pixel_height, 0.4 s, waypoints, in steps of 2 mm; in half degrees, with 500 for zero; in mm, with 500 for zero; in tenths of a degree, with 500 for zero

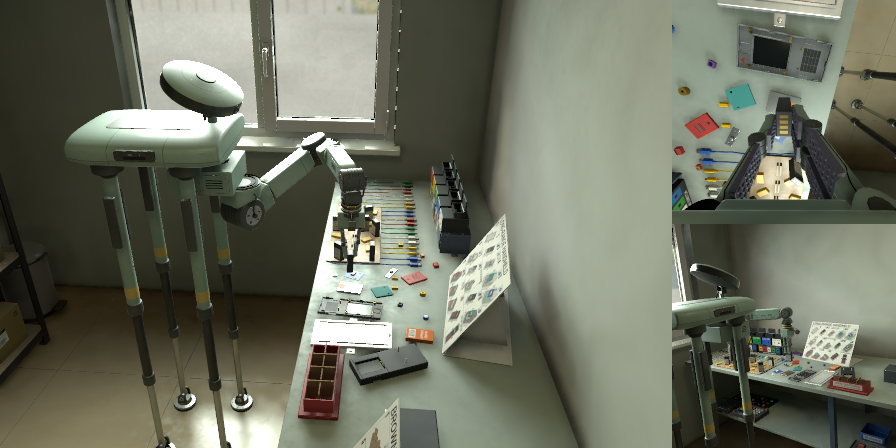R 47 872 1519, 0 100 1, -100 0 0, 19. Base. Camera 1809, 0 46 89, 100 0 0

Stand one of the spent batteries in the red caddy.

R343278468499503500495 B500500500
